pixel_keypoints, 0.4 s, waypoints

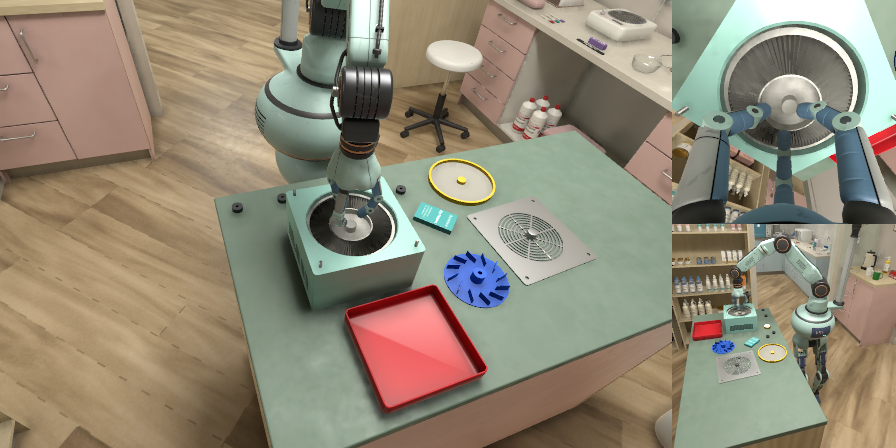R 24 -24 779, -7 68 73, 58 63 -52, 34, tips 0 -25 147, 22 13 147, -21 13 146. Base. Camera 1560, 7 -67 -74

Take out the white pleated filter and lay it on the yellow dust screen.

R523409500508469498523492502t500500500i500500500m500500501 B500500500
